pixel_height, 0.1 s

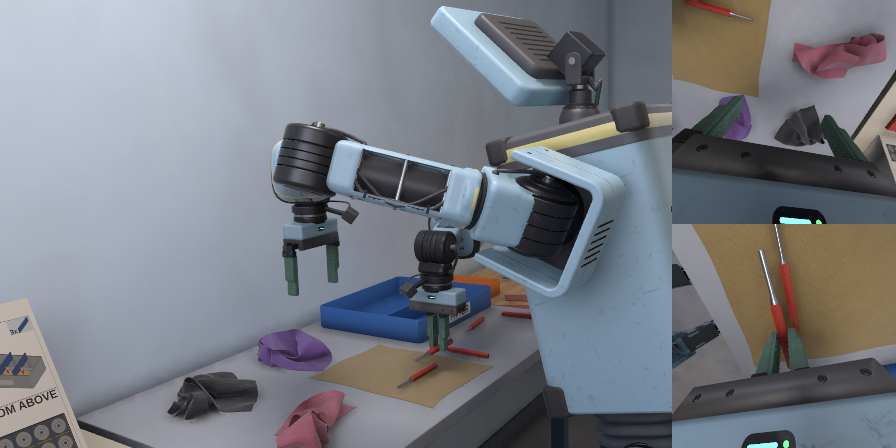R 194 472 1466, 0 100 -1, -80 0 61, 13. L -58 303 1358, 0 100 0, -61 0 -80, 110. Base. Camera 534, -1 14 99, 100 5 0

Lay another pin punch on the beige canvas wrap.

R433345062500500500488 L313282231 B500500500
